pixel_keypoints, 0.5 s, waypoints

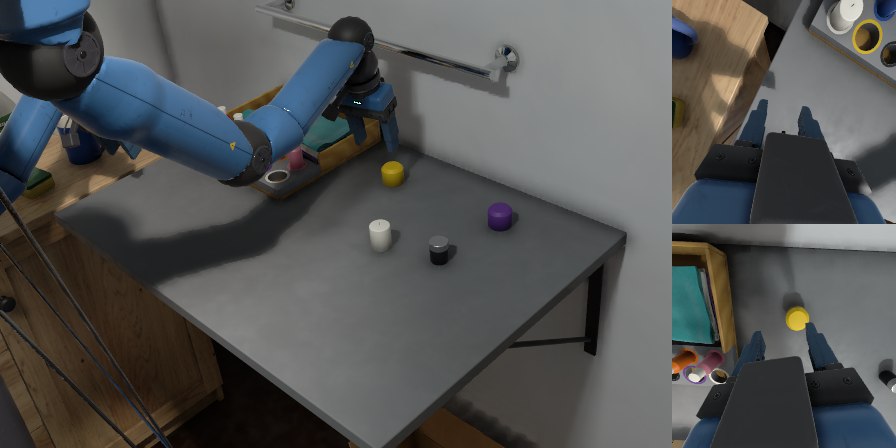R 75 -157 1537, 23 68 70, 83 24 -50, 60. L -421 -149 1631, 29 55 78, 87 19 -45, 46. Base. Camera 846, -12 -82 -57

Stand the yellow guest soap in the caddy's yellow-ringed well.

R540318507535386507570400505 L257326500 B500500500
